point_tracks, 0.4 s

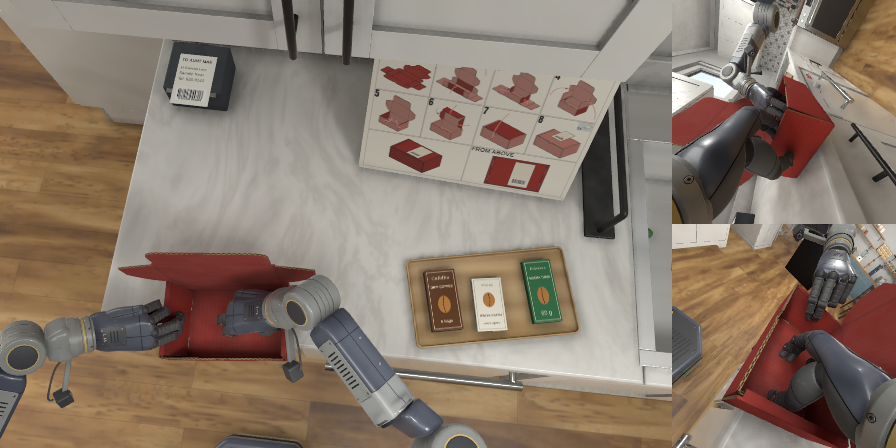R -153 193 1049, -1 30 96, -100 -1 -1, 55, tips 15 12 124, 24 82 125, 6 82 125, -10 40 66, -22 39 60. L -302 172 1021, 39 -20 90, -92 -7 39, 14, tips 16 -35 122, 23 -65 125, 7 -62 126, -10 -41 60, -22 -40 55. Base. Camera 1990, 1 -30 -95
0: (243.7, 318.1, 0.934)
1: (273.1, 327.0, 1.049)
2: (232.9, 326.6, 1.048)
3: (0.015, 0.012, 0.124)
4: (0.024, 0.082, 0.125)
5: (0.006, 0.082, 0.125)
6: (-0.010, 0.040, 0.066)
7: (-0.022, 0.039, 0.060)
10: (119.4, 344.3, 0.913)
11: (160.7, 316.7, 1.027)
12: (175.9, 319.2, 1.014)
13: (0.016, -0.035, 0.122)
14: (0.023, -0.065, 0.125)
15: (0.007, -0.062, 0.126)
16: (-0.010, -0.041, 0.060)
17: (-0.022, -0.040, 0.055)
base: (0.000, 0.000, 0.000)

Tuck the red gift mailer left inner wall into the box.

0: (245.1, 318.6, 0.943)
1: (273.9, 327.6, 1.058)
2: (234.9, 327.4, 1.058)
3: (0.014, 0.014, 0.124)
4: (0.025, 0.080, 0.125)
5: (0.007, 0.083, 0.126)
10: (132.5, 343.1, 0.909)
11: (163.2, 316.4, 1.026)
12: (173.5, 318.3, 1.022)
13: (0.017, -0.051, 0.116)
14: (0.022, -0.057, 0.123)
15: (0.006, -0.047, 0.120)
16: (-0.010, -0.043, 0.058)
17: (-0.021, -0.042, 0.052)
